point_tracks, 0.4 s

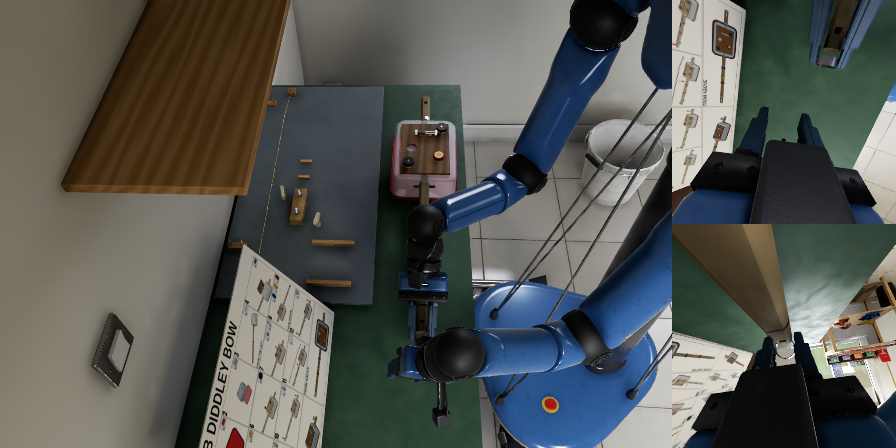R 172 220 1168, -1 99 16, 99 3 -12, 29. L 130 275 1075, -25 36 90, 96 20 19, 44. Base. Camera 1142, -8 -59 -80
0: (422.6, 274.1, 1.149)
1: (408.5, 331.5, 1.171)
2: (432.8, 332.7, 1.165)
10: (431.0, 361.9, 0.967)
11: (421.4, 373.7, 1.081)
12: (389.1, 368.5, 1.069)
base: (0.000, 0.000, 0.000)

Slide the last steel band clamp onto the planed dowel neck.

0: (423.2, 270.0, 1.167)
1: (409.8, 326.6, 1.188)
2: (431.9, 327.9, 1.182)
10: (430.9, 361.7, 0.967)
11: (421.4, 373.6, 1.081)
12: (389.0, 368.4, 1.069)
